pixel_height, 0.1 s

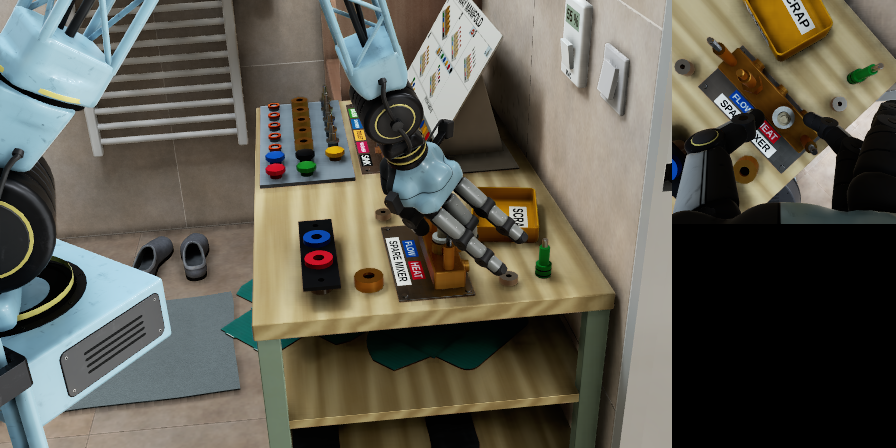R 123 652 1166, 29 90 33, 75 0 -66, 53, tips 0 -39 176, 30 122 159, 0 37 178, -30 122 159. Camera 724, -3 47 88, 100 6 0

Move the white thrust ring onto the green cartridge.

R440231071500500500499t500501500i500503497m500498500r500503498
